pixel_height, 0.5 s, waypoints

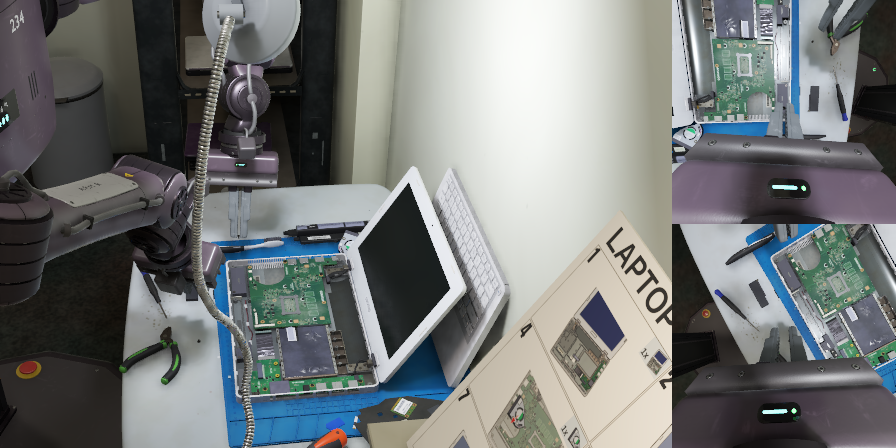R -171 822 961, 12 89 44, 96 1 -28, 13. L -119 812 1089, -3 93 -36, -100 -5 -6, 4. Base. Camera 916, 2 59 81, 100 -4 0

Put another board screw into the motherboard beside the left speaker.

R196303071461501511500 L247236080535493499501 B500500500
